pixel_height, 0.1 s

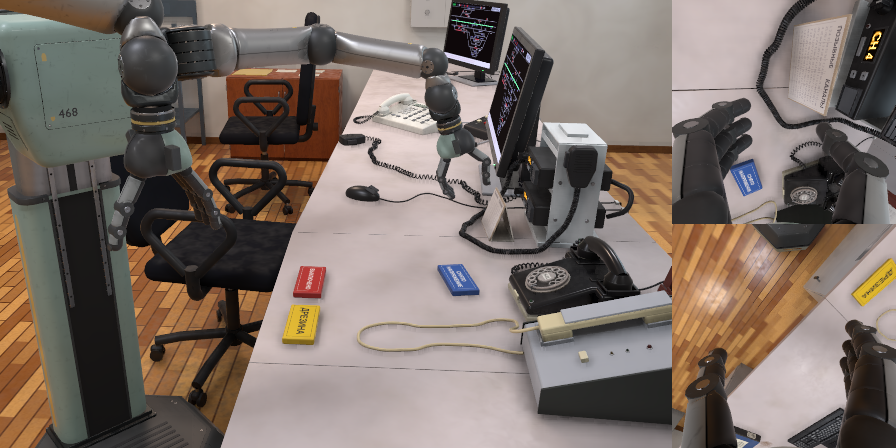R -252 367 892, 0 100 0, 75 0 66, 126, tips 0 -75 145, 23 74 147, 0 74 147, -23 74 147. L 330 522 1549, 34 94 -2, 94 -34 -7, 72, tips 0 46 145, 23 -44 147, 0 -44 146, -23 -44 146. Camera 666, 0 38 93, 100 0 0

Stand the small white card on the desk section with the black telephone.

R163226299500500500500 L482180146500500494501t500501500i500499500m500499500r500499500
